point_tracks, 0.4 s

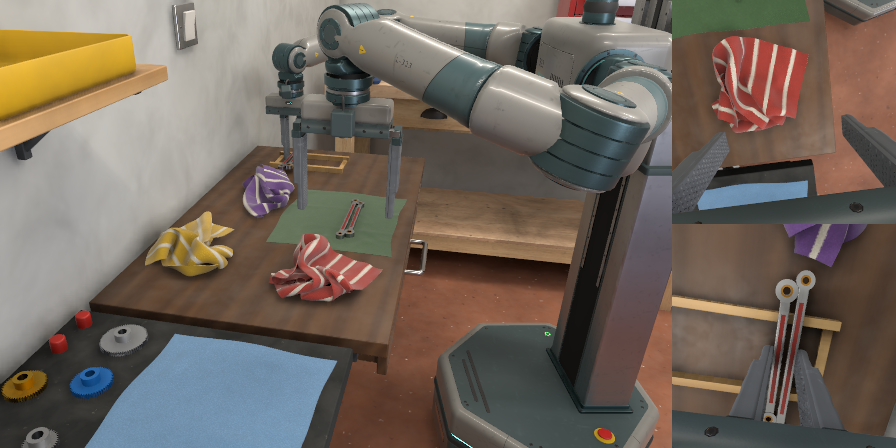R -116 -186 1496, 0 89 45, -98 -9 19, 25. L 15 -31 862, -1 89 45, 98 10 -18, 128. Base. Camera 1333, 1 -89 -45
0: (290.9, 111.6, 1.443)
1: (300.3, 155.4, 1.492)
2: (284.6, 154.3, 1.500)
10: (346.2, 129.2, 0.808)
11: (391.4, 207.9, 0.848)
12: (299.1, 198.7, 0.875)
base: (0.000, 0.000, 0.000)

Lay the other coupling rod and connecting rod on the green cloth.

0: (291.3, 108.3, 1.437)
1: (298.6, 152.3, 1.488)
2: (287.0, 151.4, 1.494)
10: (346.2, 129.3, 0.808)
11: (391.4, 208.0, 0.848)
12: (299.1, 198.8, 0.875)
